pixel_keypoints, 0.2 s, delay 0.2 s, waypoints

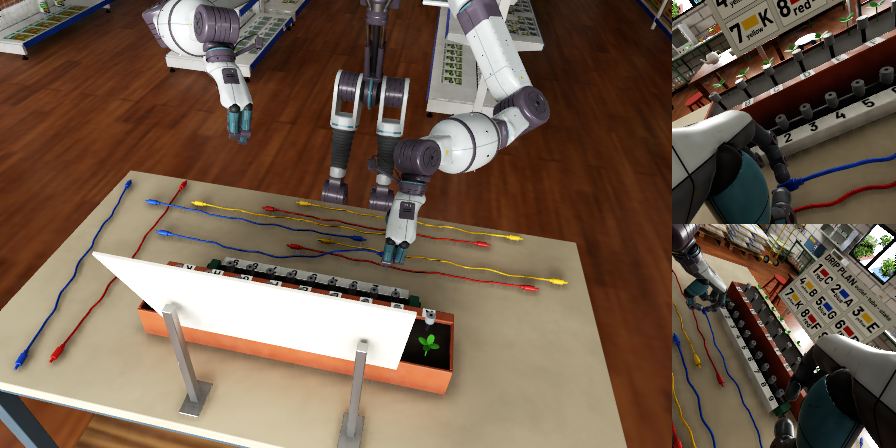R -233 -203 1124, -12 79 60, 36 59 -72, 12, tips 24 36 133, 26 82 135, 8 54 93. L 128 83 1148, -13 73 68, 7 -67 74, 0, tips 24 -44 133, 31 -68 136, 9 -54 84. Base. Camera 861, 4 -75 -66

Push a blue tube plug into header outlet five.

R423288503414360489419367494t500500500i500500500m500500500 L564474482539515487539527483t501488494i498512493m500499496 B500500500
